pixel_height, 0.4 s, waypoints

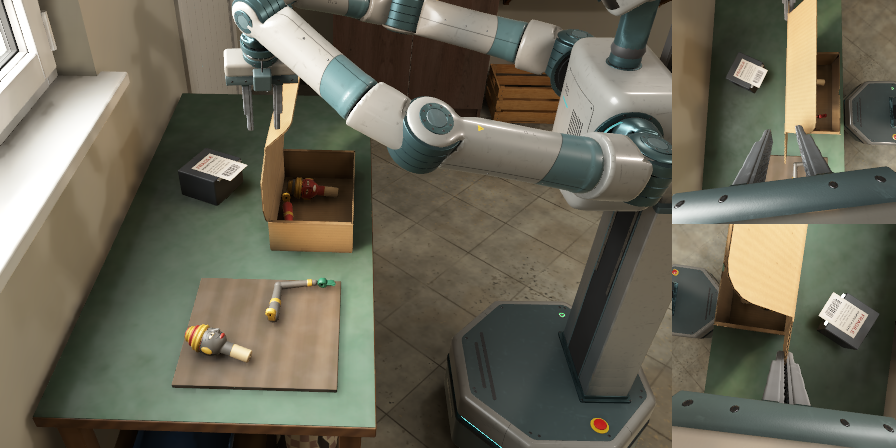R -129 763 1440, -1 98 -21, -100 0 4, 2. L -139 641 1112, -6 96 28, 99 2 13, 40. Base. Camera 967, 0 63 78, 100 0 0

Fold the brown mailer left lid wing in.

R282097204500500500498 L257161273492520497500 B500500500
